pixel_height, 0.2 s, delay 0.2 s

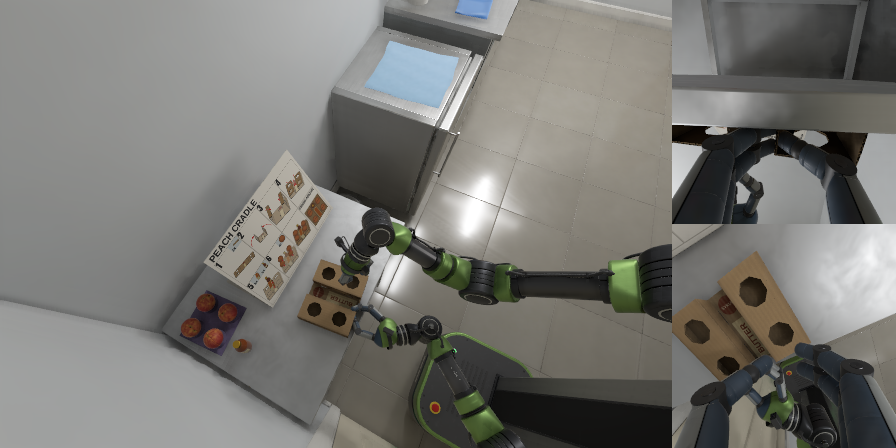R 20 904 271, 0 100 0, 74 0 67, 24, tips 0 -21 146, 12 20 147, -12 20 147. L 13 1011 171, -87 -1 49, -49 -6 -87, 0, tips 0 1 142, 12 -13 145, -12 -13 146. Base. Camera 1036, -4 90 44, 100 4 0

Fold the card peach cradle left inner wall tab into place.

R354273131500500500499t500500500i500501501m500501501 L352314022514500491504t500504500i500496500m500496501 B500500500
